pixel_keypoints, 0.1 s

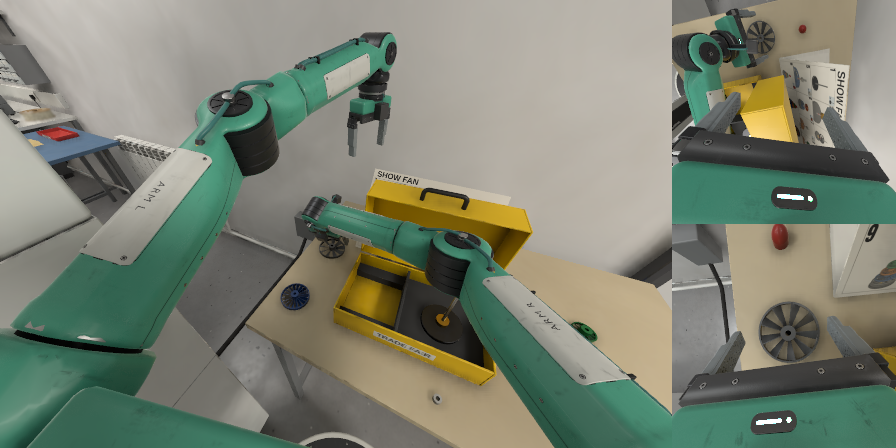R -18 50 827, 17 40 90, 93 24 -28, 110. L 88 -221 632, 0 77 64, 73 -44 53, 110. Base. Camera 629, 0 -77 -64

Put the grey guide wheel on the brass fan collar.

R488507517 L534311500544374500514391500 B500500500
